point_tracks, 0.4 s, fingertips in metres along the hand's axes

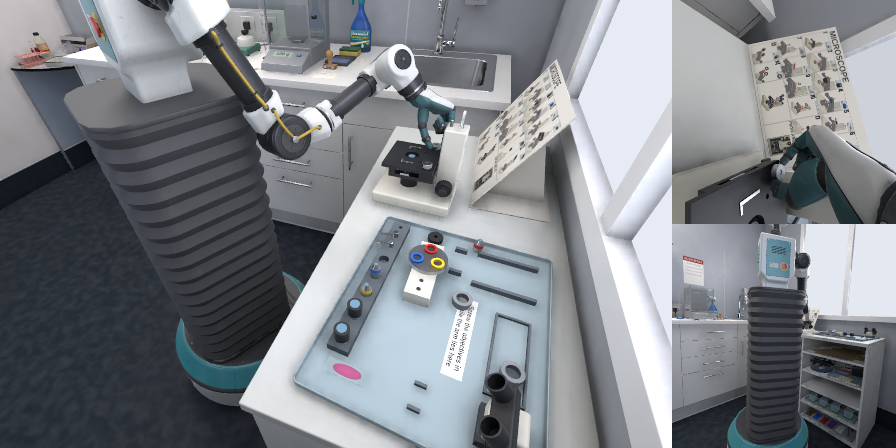R 260 -208 893, 14 95 27, 96 -19 20, 12, tips 15 27 124, 15 65 125, 7 43 74, -10 40 66, -21 39 59. Base. Camera 1382, -3 -76 -65
0: (433.1, 93.0, 0.860)
1: (430.2, 143.1, 0.890)
2: (441.3, 141.3, 0.896)
3 thumb: (0.015, 0.027, 0.124)
4 index: (0.015, 0.065, 0.125)
5 middle: (0.007, 0.043, 0.074)
6 ring: (-0.010, 0.040, 0.066)
7 little: (-0.021, 0.039, 0.059)
base: (0.000, 0.000, 0.000)

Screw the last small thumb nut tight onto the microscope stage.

0: (433.2, 93.4, 0.860)
1: (432.5, 143.0, 0.891)
2: (439.5, 141.9, 0.895)
3 thumb: (0.016, 0.040, 0.121)
4 index: (0.017, 0.052, 0.122)
5 middle: (0.007, 0.043, 0.072)
6 ring: (-0.010, 0.040, 0.064)
7 little: (-0.021, 0.039, 0.058)
